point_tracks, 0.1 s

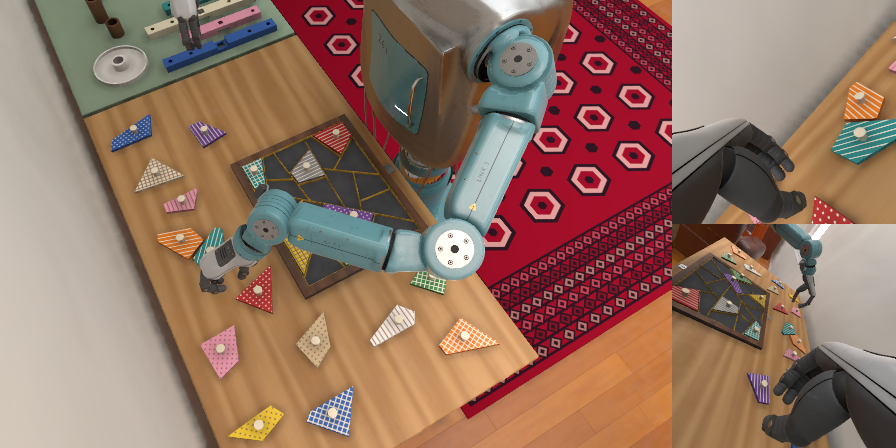R -313 -419 1151, 1 48 88, 7 87 -48, 25, tips 15 27 124, 21 67 125, 4 66 125. L -200 103 968, 1 48 88, 93 -32 16, 25, tips 15 -26 125, 21 -67 126, 4 -66 126. Base. Camera 986, -1 -48 -88
0: (180.9, -10.5, 1.045)
1: (196.1, 29.7, 1.161)
2: (195.0, 43.6, 1.140)
3: (0.015, 0.027, 0.124)
4: (0.021, 0.067, 0.125)
5: (0.004, 0.066, 0.125)
10: (215.6, 250.1, 0.863)
11: (240.9, 273.2, 0.972)
12: (217.8, 281.4, 0.965)
13: (0.015, -0.026, 0.125)
14: (0.021, -0.067, 0.126)
15: (0.004, -0.066, 0.126)
base: (0.000, 0.000, 0.000)

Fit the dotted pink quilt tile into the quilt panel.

0: (180.9, -10.4, 1.045)
1: (196.1, 29.7, 1.161)
2: (195.0, 43.6, 1.140)
5: (0.004, 0.067, 0.125)
10: (209.1, 287.4, 0.831)
11: (234.8, 304.9, 0.942)
12: (213.2, 319.0, 0.930)
